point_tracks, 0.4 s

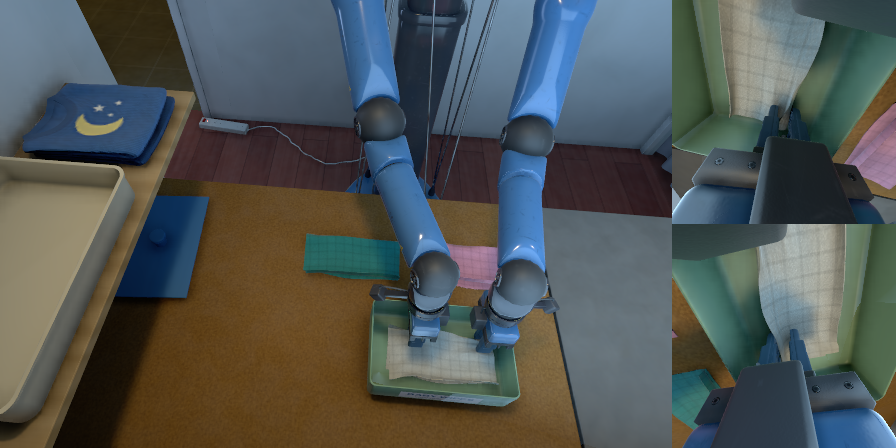R 162 228 856, 0 65 76, -7 76 -65, 18. L 299 238 852, -1 65 76, 7 -76 64, 18. Base. Camera 862, 2 -56 -83
0: (423.8, 305.2, 0.765)
1: (413.9, 326.0, 0.868)
2: (414.9, 343.5, 0.843)
10: (500.4, 311.9, 0.760)
11: (480.9, 331.8, 0.864)
12: (483.7, 349.4, 0.839)
base: (0.000, 0.000, 0.000)

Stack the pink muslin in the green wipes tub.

0: (424.3, 303.7, 0.759)
1: (414.3, 324.9, 0.863)
2: (415.3, 342.5, 0.838)
10: (501.3, 310.3, 0.755)
11: (481.6, 330.8, 0.859)
12: (484.5, 348.3, 0.835)
